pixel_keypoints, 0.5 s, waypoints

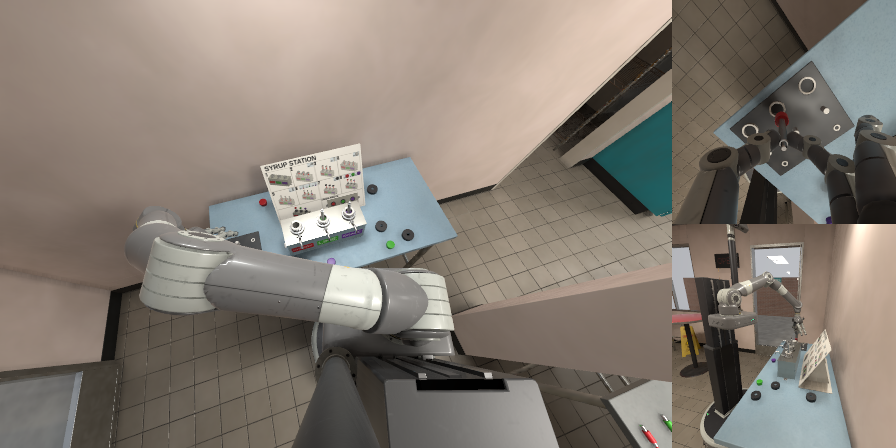R -470 117 850, 2 41 91, 42 -83 37, 6, tips 0 -17 175, 30 104 173, 0 13 177, -30 108 169. Base. Head 0 63. Camera 944, 0 -45 -89

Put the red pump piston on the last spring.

R381503429399522445401517439t500520491i500505497m500470484r500487507 B500500500
